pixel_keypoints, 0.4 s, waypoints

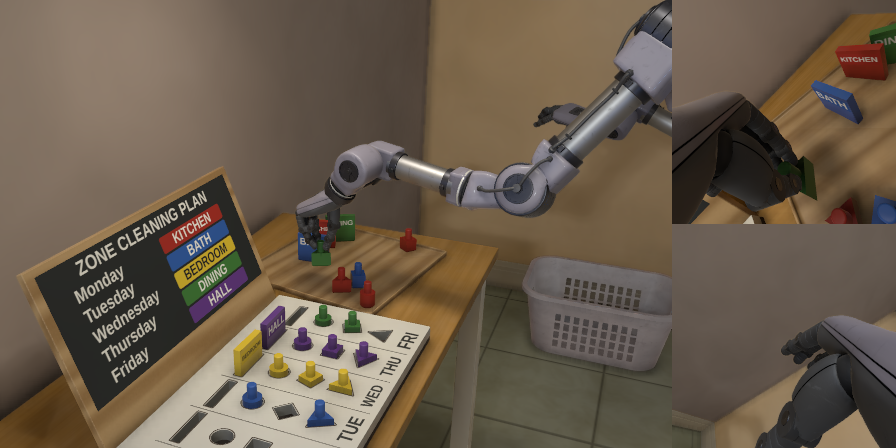R 589 -235 1977, -8 42 90, -60 -74 29, 96, tips 15 -12 123, 26 105 124, 5 106 125, -16 106 122, -40 102 103. L -33 40 1567, -1 92 38, 80 24 -56, 8, tips 15 -33 124, 21 -56 126, 5 -55 125, -11 -40 59, -27 -38 53. Base. Camera 745, 0 -92 -38

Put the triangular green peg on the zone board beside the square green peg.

R732332500731392500701347500 L502448445504534447499529447t502479493i499511496m500508496r500498497l500499498 B500500500
